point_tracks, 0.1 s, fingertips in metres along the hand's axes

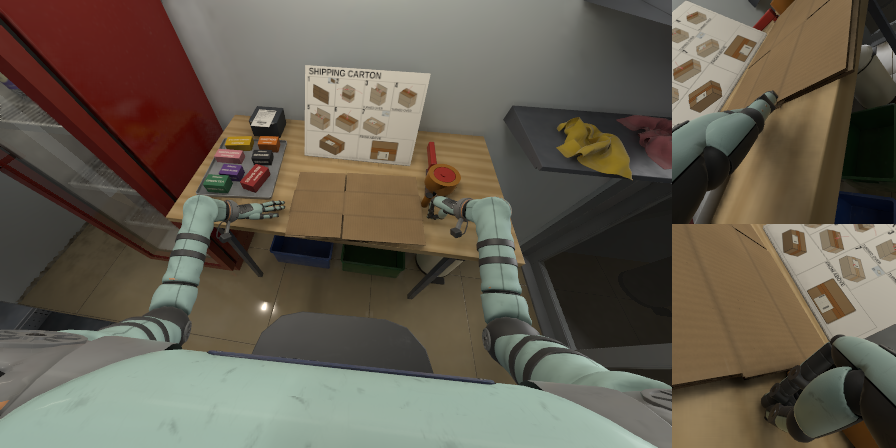R 312 -28 737, -7 42 90, -45 -82 35, 0, tips 11 35 103, 19 40 105, 3 41 105. L -241 -6 750, 13 45 88, -78 59 -19, 24, tips 47 -87 62, 22 -120 83, 3 -128 86. Base. Camera 618, 0 -54 -84
0: (449.1, 195.0, 0.628)
1: (431.8, 217.1, 0.733)
2: (428.1, 212.2, 0.740)
3 thumb: (0.011, 0.035, 0.103)
4 index: (0.019, 0.040, 0.105)
5 middle: (0.003, 0.041, 0.105)
10: (245.7, 202.2, 0.644)
11: (257.4, 225.1, 0.746)
12: (268.5, 217.3, 0.754)
13 thumb: (0.047, -0.087, 0.062)
14 index: (0.022, -0.120, 0.083)
15 middle: (0.003, -0.128, 0.086)
base: (0.000, 0.000, 0.000)

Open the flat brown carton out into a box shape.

0: (448.0, 196.2, 0.634)
1: (431.1, 218.1, 0.738)
2: (427.4, 213.2, 0.745)
3 thumb: (0.014, 0.058, 0.093)
4 index: (0.017, 0.027, 0.098)
5 middle: (0.004, 0.034, 0.101)
10: (246.2, 202.3, 0.645)
11: (257.7, 225.2, 0.747)
12: (268.8, 217.5, 0.756)
14 index: (0.022, -0.120, 0.082)
15 middle: (0.003, -0.129, 0.086)
